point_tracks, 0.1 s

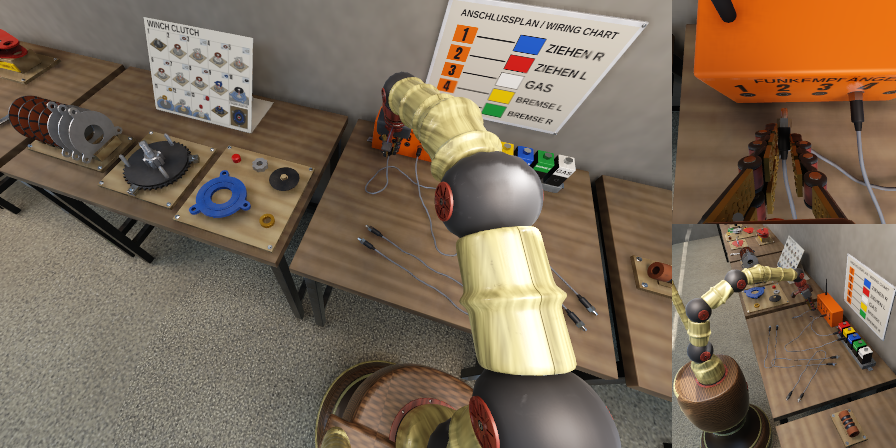R 176 -241 921, 11 21 97, 95 26 -16, 13. Base. Camera 739, 0 -52 -85
0: (393.3, 128.0, 0.805)
1: (384.9, 146.9, 0.924)
2: (394.9, 149.1, 0.919)
base: (0.000, 0.000, 0.000)

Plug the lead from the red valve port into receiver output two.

0: (393.4, 128.6, 0.810)
1: (386.9, 147.7, 0.928)
2: (393.0, 149.0, 0.925)
